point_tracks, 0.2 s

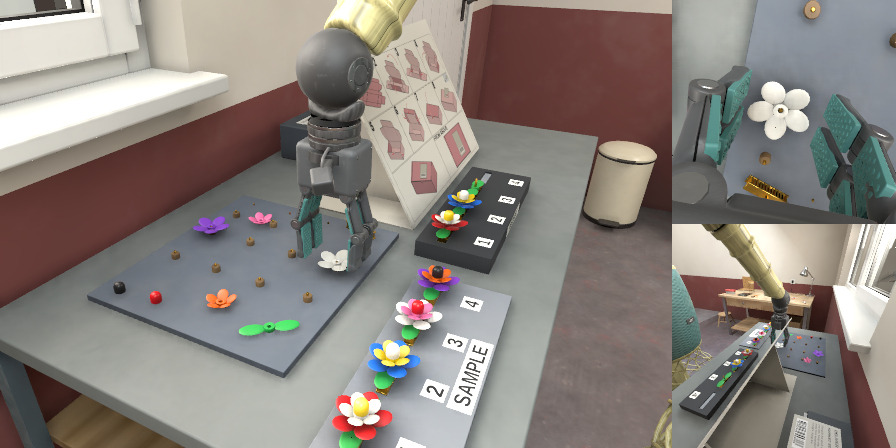R -2 29 691, 0 88 47, -89 -22 41, 61. Base. Camera 404, 1 -88 -48
0: (333.3, 160.6, 0.634)
1: (360.8, 252.5, 0.674)
2: (306.9, 238.1, 0.707)
base: (0.000, 0.000, 0.000)

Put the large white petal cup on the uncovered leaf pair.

0: (333.5, 169.5, 0.639)
1: (360.5, 260.2, 0.679)
2: (307.0, 245.4, 0.712)
